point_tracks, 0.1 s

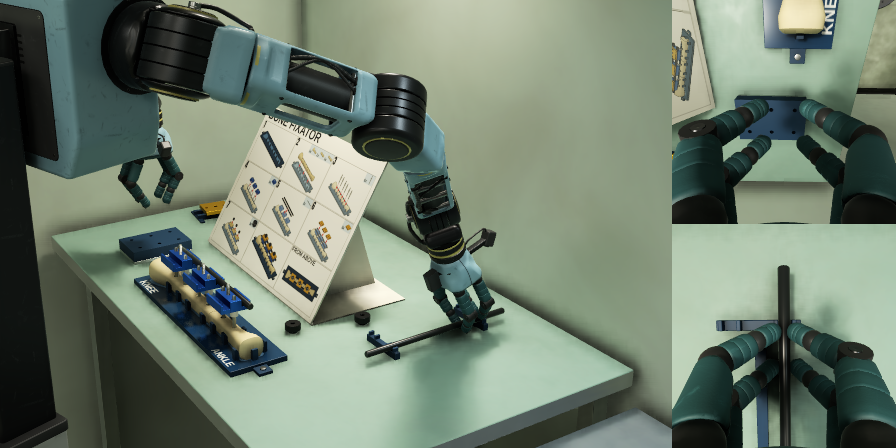R 219 152 1681, 31 79 52, 54 31 -78, 4, tips 18 -10 131, 19 11 131, -19 13 132, -19 -12 132. L -343 -53 1895, 1 93 37, -85 20 -49, 24, tips 19 20 131, 19 -20 131, -19 -19 131, -19 20 131. Base. Camera 795, 0 -93 -37
0: (449.5, 258.8, 1.618)
1: (463.0, 312.2, 1.691)
2: (472.3, 317.8, 1.672)
3: (0.018, -0.010, 0.131)
4: (0.019, 0.011, 0.131)
5: (-0.019, 0.013, 0.132)
6: (-0.019, -0.012, 0.132)
10: (146.1, 132.9, 1.850)
11: (140.0, 197.0, 1.884)
12: (162.3, 192.5, 1.906)
13: (0.019, 0.020, 0.131)
14: (0.019, -0.020, 0.131)
15: (-0.019, -0.019, 0.131)
16: (-0.019, 0.020, 0.131)
base: (0.000, 0.000, 0.000)

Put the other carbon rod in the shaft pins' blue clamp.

0: (449.5, 258.7, 1.618)
1: (463.7, 312.6, 1.689)
2: (471.5, 317.2, 1.673)
3: (0.018, -0.005, 0.131)
4: (0.019, 0.007, 0.131)
5: (-0.019, 0.012, 0.131)
6: (-0.019, -0.011, 0.132)
10: (146.1, 132.9, 1.850)
11: (139.9, 197.0, 1.884)
12: (162.3, 192.5, 1.906)
